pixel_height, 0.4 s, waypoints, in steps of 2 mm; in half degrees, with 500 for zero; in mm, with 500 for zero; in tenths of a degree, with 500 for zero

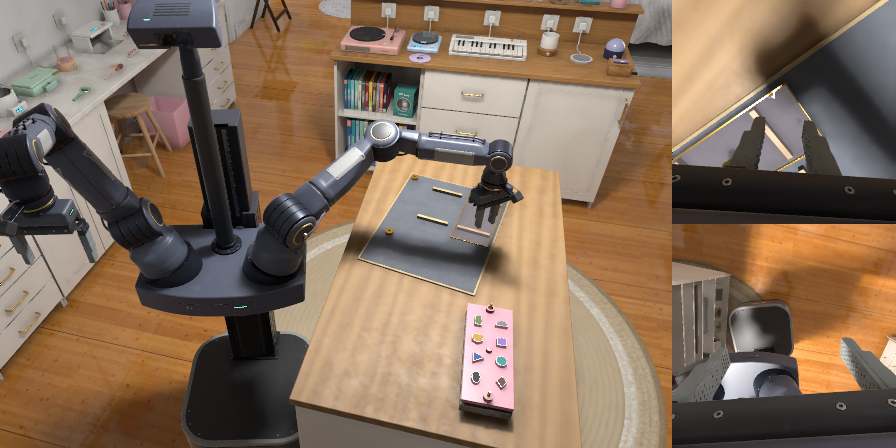R -534 699 739, 0 100 0, -100 0 -2, 110. L 416 1003 1187, 0 100 0, -91 0 -42, 36. Base. Camera 1983, -1 65 76, 100 1 0

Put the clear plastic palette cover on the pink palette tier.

R060255642500500500500 L483205485500448500500 B500500500
